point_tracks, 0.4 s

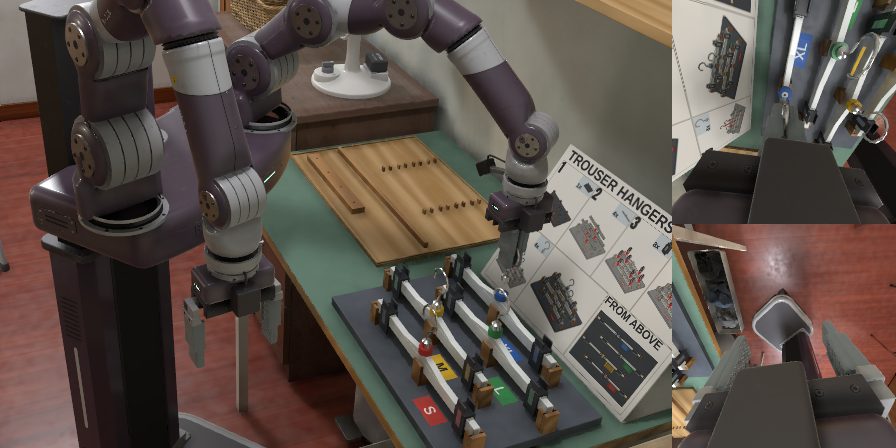R -134 156 1090, -6 84 54, -86 23 -46, 94. L 290 56 1381, -5 85 53, -92 17 -36, 7. Base. Camera 931, 6 -84 -53
0: (232.2, 267.2, 1.026)
1: (271.5, 328.6, 1.117)
2: (192.5, 354.7, 1.064)
10: (521.3, 194.6, 1.318)
11: (502.2, 258.3, 1.377)
12: (515.9, 255.3, 1.386)
base: (0.000, 0.000, 0.000)

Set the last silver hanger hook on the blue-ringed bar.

0: (232.2, 267.2, 1.026)
1: (271.4, 328.6, 1.117)
2: (192.4, 354.6, 1.064)
10: (519.1, 203.7, 1.325)
11: (501.5, 266.0, 1.386)
12: (511.6, 263.8, 1.393)
